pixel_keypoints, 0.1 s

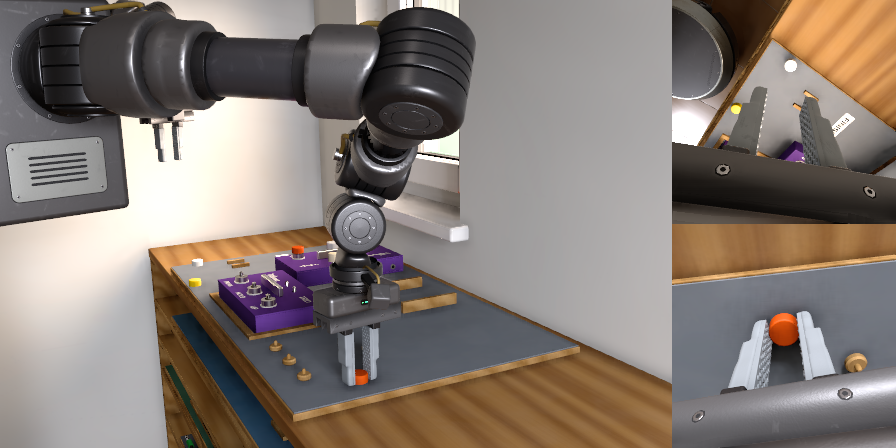R 31 201 948, 4 98 20, -86 13 -50, 24. L -368 -152 1549, 4 98 21, 69 -17 71, 30. Base. Camera 420, -4 -98 -21

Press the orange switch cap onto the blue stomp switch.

R516565499525689494512695504 L330315500 B500500500
